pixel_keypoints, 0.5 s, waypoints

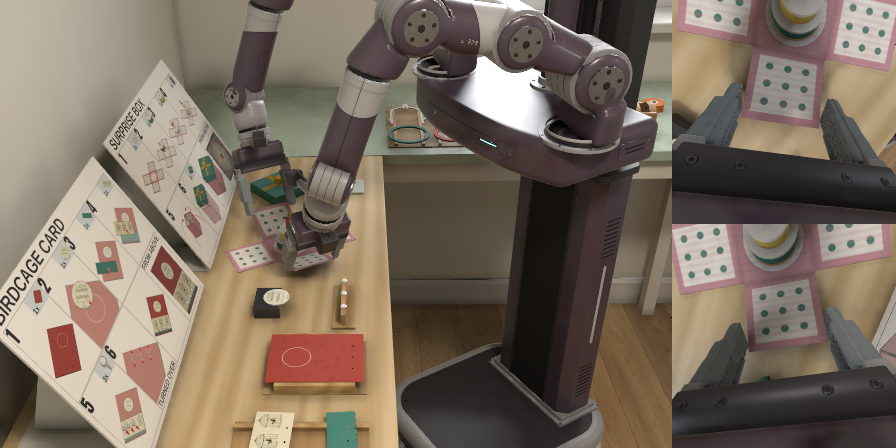R -133 -40 1511, 22 97 12, -90 25 -36, 80. L -45 56 1353, -17 55 82, 90 -25 35, 80. Base. Camera 1592, -3 -85 -52

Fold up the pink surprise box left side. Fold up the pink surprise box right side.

R419390510458464506408485503 L488503499504539504448564500 B500500500
